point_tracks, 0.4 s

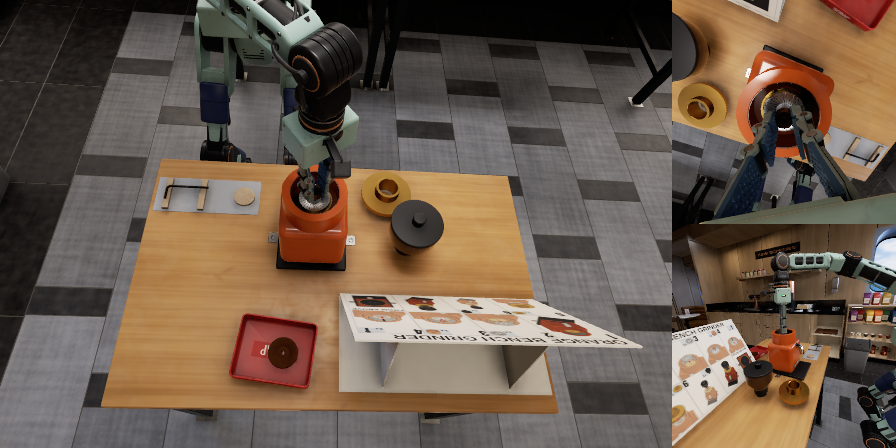R -36 -66 744, -9 46 89, -81 49 -33, 20. Base. Camera 850, 8 -46 -89
0: (317.9, 143.9, 0.637)
1: (323.7, 180.8, 0.750)
2: (305.3, 191.2, 0.737)
base: (0.000, 0.000, 0.000)

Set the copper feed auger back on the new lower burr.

0: (317.6, 149.9, 0.650)
1: (319.1, 187.8, 0.760)
2: (309.8, 193.1, 0.753)
